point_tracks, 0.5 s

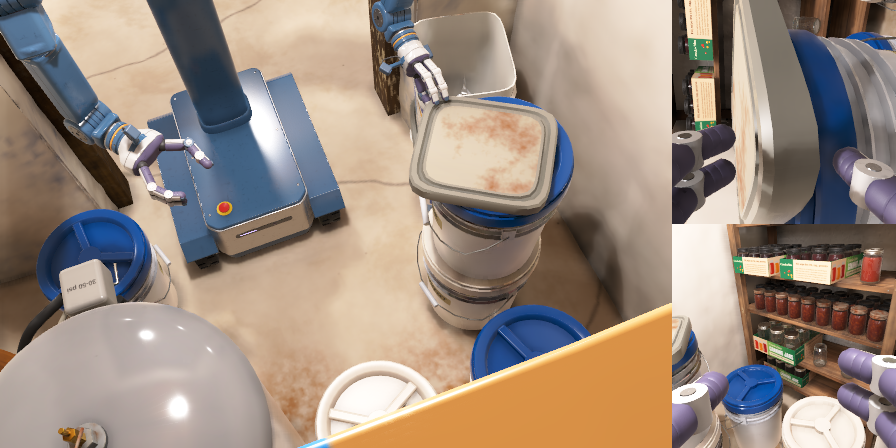R -268 -82 1275, 86 49 -13, -51 78 -36, 66, tips 0 -42 146, 12 40 146, -12 40 146. L 222 -270 1521, 41 89 -19, -2 22 98, 59, tips 0 39 146, 12 -37 147, -12 -37 147. Camera 2024, -9 -47 -88
0: (137.8, 147.9, 1.290)
1: (204.0, 161.5, 1.290)
2: (177.1, 196.5, 1.259)
3: (0.000, -0.042, 0.146)
4: (0.012, 0.040, 0.146)
5: (-0.012, 0.040, 0.146)
10: (411.9, 55.7, 1.543)
11: (432.1, 108.3, 1.559)
12: (438.0, 94.4, 1.482)
13: (0.000, 0.039, 0.146)
14: (0.012, -0.037, 0.147)
15: (-0.012, -0.037, 0.147)

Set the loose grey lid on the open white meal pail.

0: (137.8, 147.7, 1.291)
1: (204.0, 161.3, 1.290)
2: (177.3, 196.2, 1.259)
4: (0.012, 0.041, 0.147)
5: (-0.012, 0.041, 0.147)
10: (411.9, 55.8, 1.544)
11: (432.7, 107.1, 1.552)
12: (437.4, 96.0, 1.490)
13: (0.000, 0.029, 0.146)
14: (0.012, -0.029, 0.147)
15: (-0.012, -0.029, 0.147)
